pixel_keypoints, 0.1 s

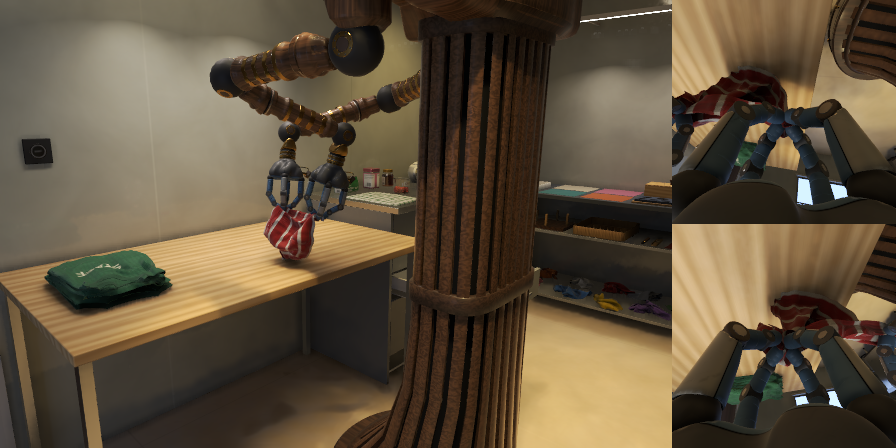R -191 -59 1742, -6 100 -7, 3 -7 -100, 13, tips 0 -18 175, 11 1 173, 1 15 173, -13 0 172. L -57 -30 1618, -29 95 14, 96 28 7, 6, tips 0 14 173, 12 1 172, 0 -12 173, -15 1 174. Base. Camera 1319, 0 -98 -22

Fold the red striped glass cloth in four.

R452433504450481502449481510t500522485i471499476m500468476r529500477 L493442506487493506483491506t500481486i469499477m500530476r533500475 B500500500
